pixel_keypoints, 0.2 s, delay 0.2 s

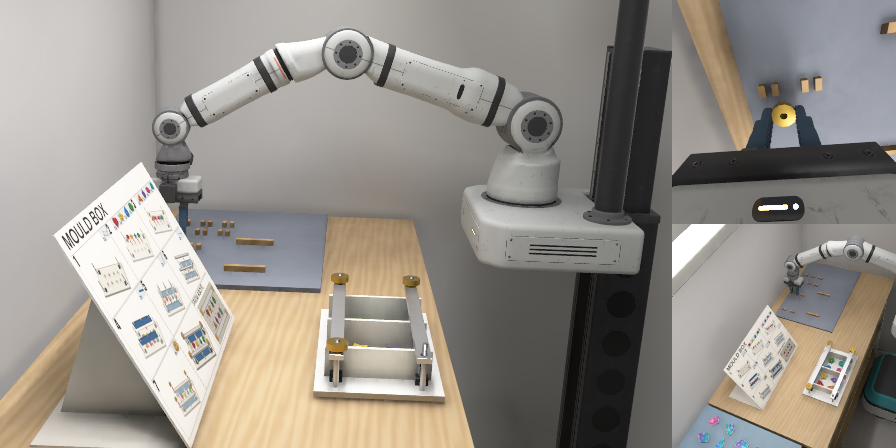R -333 21 1720, -4 96 27, 100 5 -5, 27. Base. Camera 537, 4 -96 -27

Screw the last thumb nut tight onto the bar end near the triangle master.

R353393458348483457359483459 B500500500
